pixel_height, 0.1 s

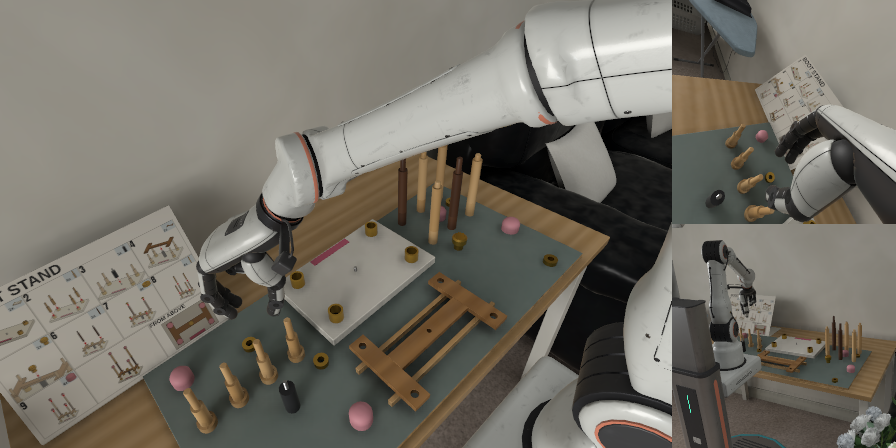R -187 526 427, 2 100 1, -99 1 15, 48, tips 21 32 176, 33 101 178, 9 101 178, -14 57 94, -30 55 85. Base. Camera 781, -6 65 76, 100 9 0

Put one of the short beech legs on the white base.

R227322243499491502501t500500500i500500500m500500500r500500500l500500500 B500500500
